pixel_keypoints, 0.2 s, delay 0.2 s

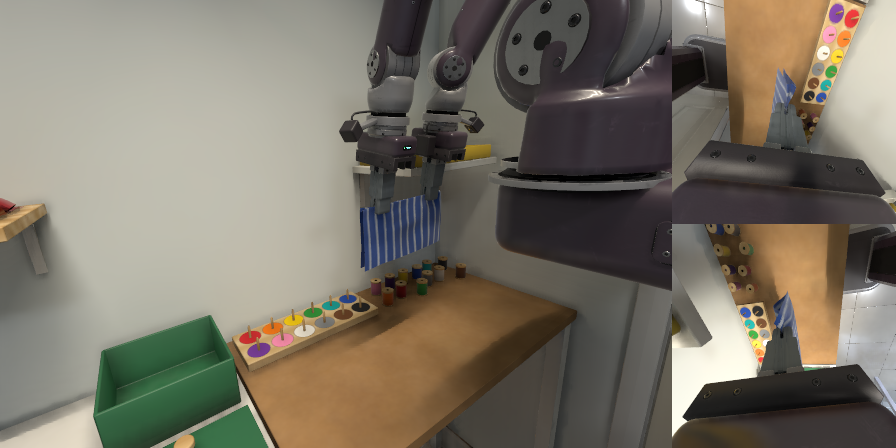R 188 -63 625, -4 92 38, 57 34 -75, 2. L 78 -33 552, -3 93 38, -56 -33 76, 3. Base. Camera 1246, -7 -97 -25

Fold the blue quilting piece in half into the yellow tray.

R622323518602411531614417526 L574323519557423534569430529 B500500500
